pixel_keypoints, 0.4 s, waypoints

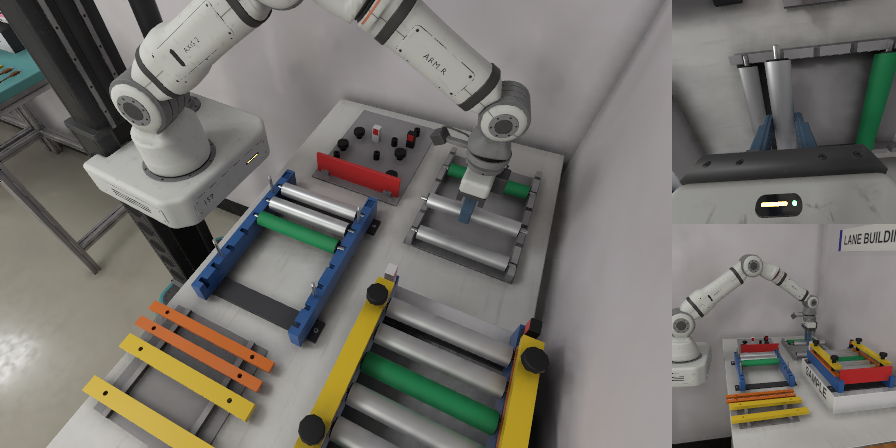R 256 -26 738, 2 63 78, 47 -69 55, 29. Base. Camera 1501, -3 -63 -78

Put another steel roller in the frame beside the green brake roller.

R617375417600460438604448418 B500500500
